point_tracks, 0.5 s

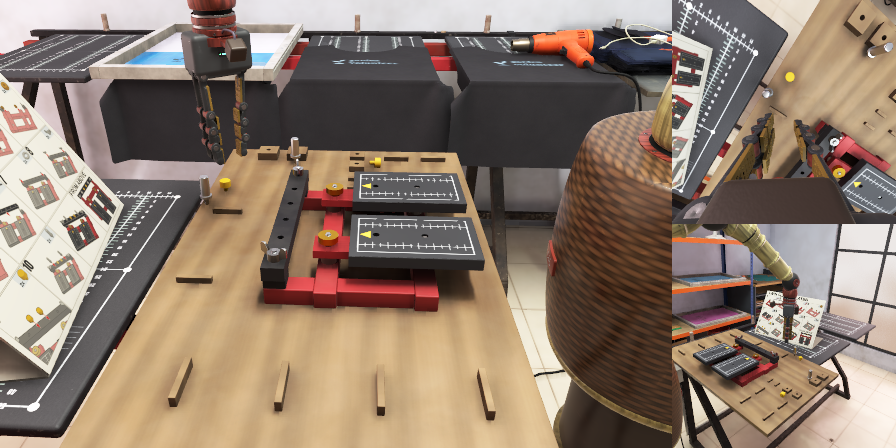R -175 -127 887, 1 87 49, 84 -27 47, 32. Camera 461, -1 -87 -50
0: (218.6, 70.0, 0.828)
1: (212.0, 148.1, 0.875)
2: (241.8, 141.4, 0.899)

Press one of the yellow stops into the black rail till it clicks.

0: (212.9, 83.7, 0.913)
1: (206.9, 153.9, 0.961)
2: (234.3, 147.7, 0.985)
